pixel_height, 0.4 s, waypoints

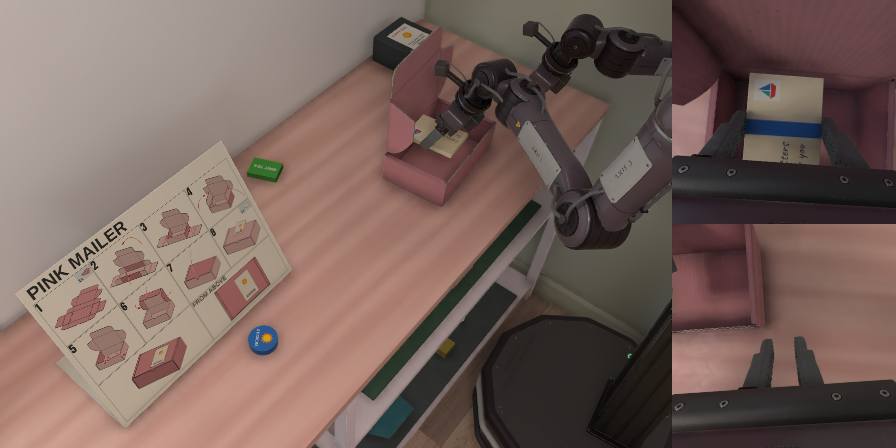R 408 945 1143, -33 92 22, 56 0 83, 22. L 217 966 1059, -39 88 26, 57 1 82, 79. Base. Camera 1076, 0 77 64, 100 0 0

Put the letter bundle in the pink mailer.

R520098131500500500500 L434142079500500500499 B500500500
